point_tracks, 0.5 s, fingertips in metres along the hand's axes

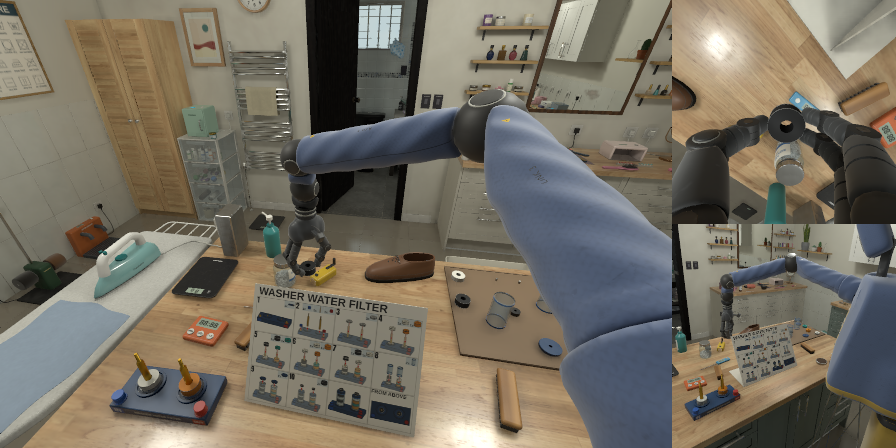R -86 127 959, 0 86 51, -86 26 -45, 39, tips 0 -30 177, 15 31 178, -15 31 178. Base. Camera 786, 0 -86 -51
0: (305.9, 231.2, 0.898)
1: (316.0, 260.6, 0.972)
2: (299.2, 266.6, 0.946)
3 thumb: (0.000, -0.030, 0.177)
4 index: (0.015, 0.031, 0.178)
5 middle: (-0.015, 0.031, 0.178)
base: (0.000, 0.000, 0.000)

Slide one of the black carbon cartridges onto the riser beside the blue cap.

0: (251.5, 233.3, 0.844)
1: (264.1, 265.0, 0.916)
2: (249.7, 269.8, 0.896)
3 thumb: (0.000, -0.021, 0.174)
4 index: (0.015, 0.023, 0.176)
5 middle: (-0.015, 0.025, 0.176)
